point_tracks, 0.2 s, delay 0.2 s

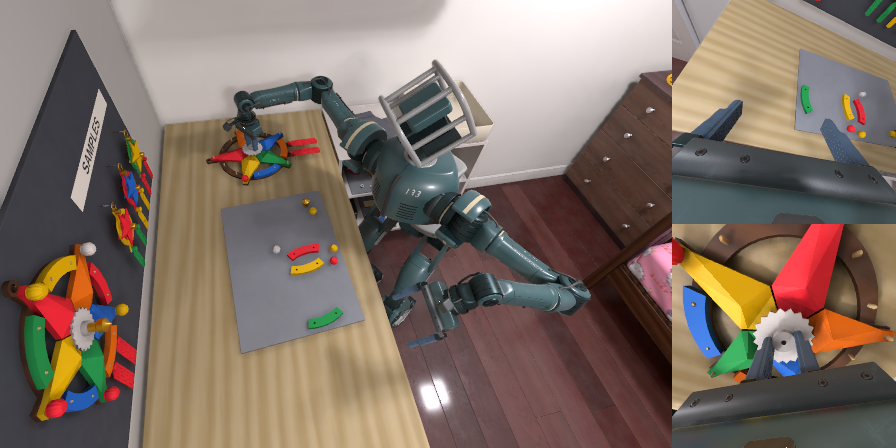R -345 -322 1485, -4 59 81, -76 -55 36, 29. L 174 240 908, -79 44 42, -23 -86 46, 110. Base. Camera 1077, 5 -59 -81
0: (246.6, 120.8, 1.388)
1: (255.2, 147.5, 1.476)
2: (247.2, 141.9, 1.494)
10: (448.4, 302.0, 0.857)
11: (396.3, 294.0, 0.938)
12: (412.7, 344.7, 0.878)
base: (0.000, 0.000, 0.000)

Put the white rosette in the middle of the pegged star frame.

0: (246.9, 123.0, 1.396)
1: (255.1, 149.1, 1.485)
2: (247.8, 144.0, 1.501)
